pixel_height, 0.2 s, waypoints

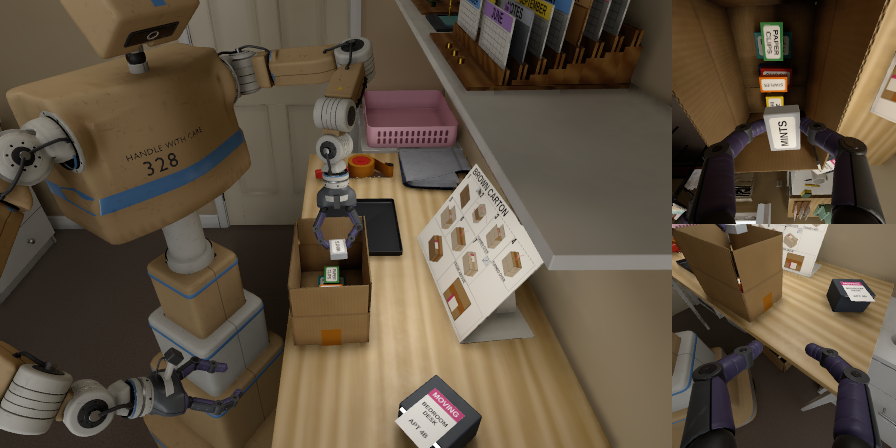R -215 704 465, 70 50 50, 58 0 -81, 50, tips 0 -33 146, 0 33 146. L -8 655 807, 1 97 -24, 100 -1 4, 34, tips 0 24 146, 0 -27 146. Base. Camera 872, -1 60 80, 100 2 0

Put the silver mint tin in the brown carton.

R226380168500500500499t500499500i500500500 L331268168507503501485t500487495i500520494 B500500500
